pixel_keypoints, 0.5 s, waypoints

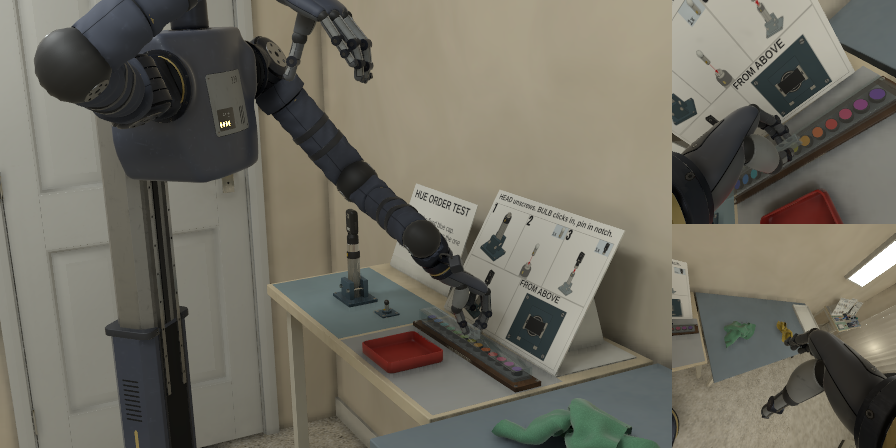R -13 -215 1224, 4 97 25, 92 6 -38, 96, tips 15 -12 123, 21 106 124, 4 106 125, -13 107 122, -28 104 102. L 270 209 1732, 2 97 24, -93 11 -36, 8, tips 15 -36 123, 23 -60 125, 5 -59 124, -10 -43 56, -22 -42 51. Base. Camera 705, -4 -97 -25

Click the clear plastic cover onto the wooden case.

R486146500 L630573499628659501637656499t503473488i498514495m500514492r500500500l501501501 B500500500
